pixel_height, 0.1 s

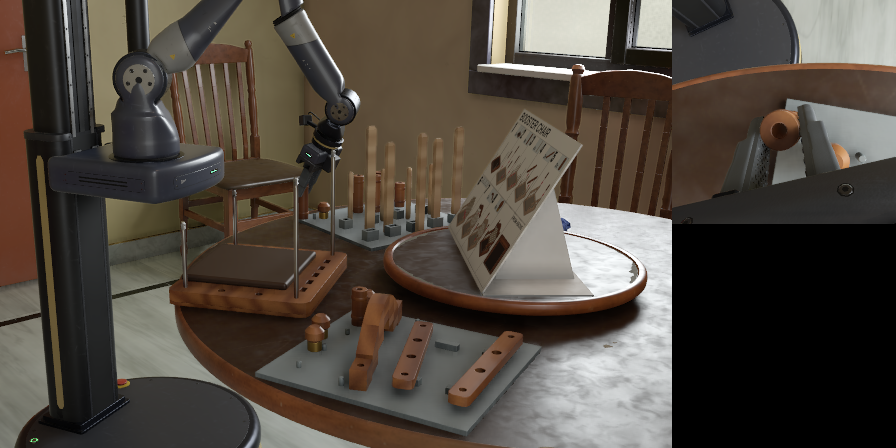R -72 457 1923, -40 89 22, 49 0 87, 24. Base. Camera 535, 0 27 96, 100 -1 0

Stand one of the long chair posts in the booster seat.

R302185086500500500476 B500500500
